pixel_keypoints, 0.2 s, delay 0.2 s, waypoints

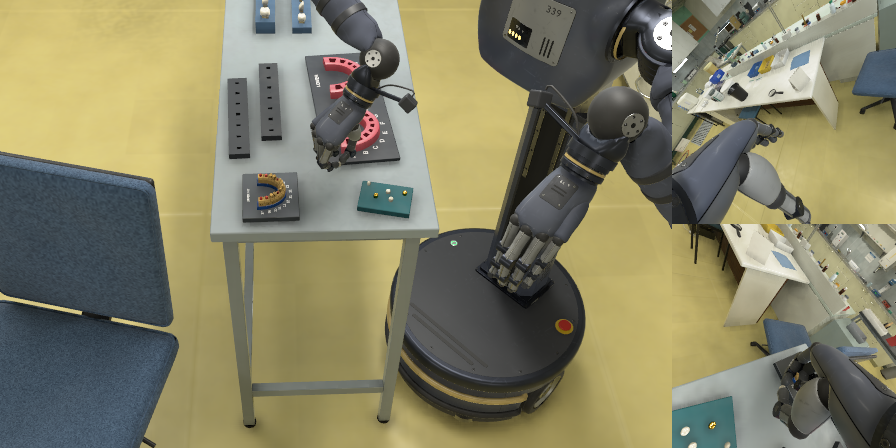R 2 -111 1532, -3 66 75, -77 47 -43, 0, tips 18 36 106, 19 54 108, 7 43 71, -10 41 63, -22 39 57. L 261 37 1103, -3 66 75, 73 -50 47, 96, tips 15 12 123, 21 -106 124, 4 -106 125, -13 -107 122, -28 -104 102. Base. Camera 1178, 3 -66 -75

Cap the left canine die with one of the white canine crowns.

R471337506475403506465412504t499502500i500499499m500500500r500500499l501500499 L704449499 B500500500
